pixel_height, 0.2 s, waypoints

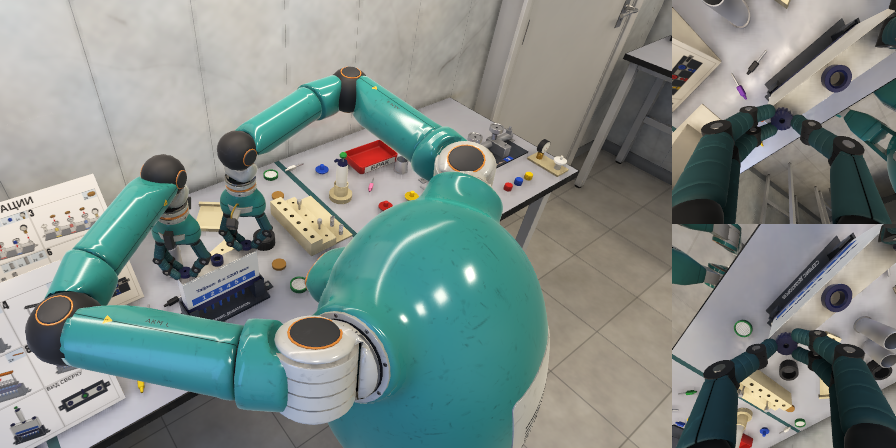R -158 751 756, 0 100 0, -100 0 9, 15, tips 0 -16 145, 12 16 147, -12 16 146. L -271 751 671, 0 100 -1, 100 0 -9, 15, tips 0 16 146, 12 -17 146, -12 -15 147. Base. Camera 924, 3 67 74, 100 -4 0

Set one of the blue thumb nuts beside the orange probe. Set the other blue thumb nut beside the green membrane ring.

R246241172500445500485t500512495i500491496m500492498 L184268173500444501485t500490496i500508498m500506498 B500500500
